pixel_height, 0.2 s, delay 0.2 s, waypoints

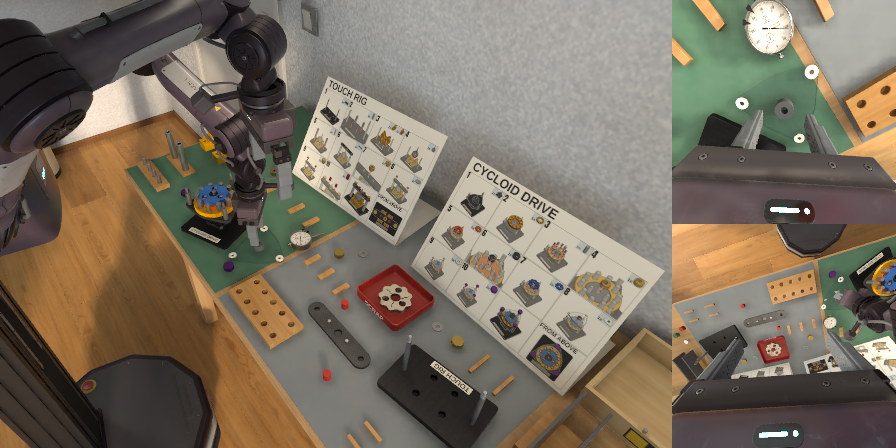R -107 469 631, 0 100 0, -45 0 89, 110. L -195 809 838, 0 100 0, -7 0 -100, 54. Base. Camera 869, 0 68 73, 100 0 0

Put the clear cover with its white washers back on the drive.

R270170399 L256232055500500500500 B501500500
